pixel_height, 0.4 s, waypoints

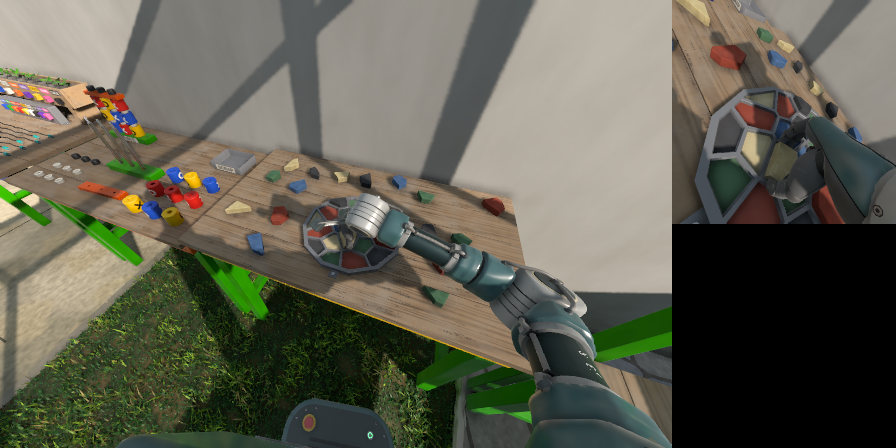R 29 521 416, 0 100 0, -18 0 98, 54, tips 15 13 125, 24 82 126, 6 82 125, -10 40 62, -21 39 56. Base. Camera 551, 0 74 67, 100 0 0

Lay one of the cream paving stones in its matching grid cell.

R345233046500500500508t500495500i500504500m500504500r500500500l500500500 B500500500
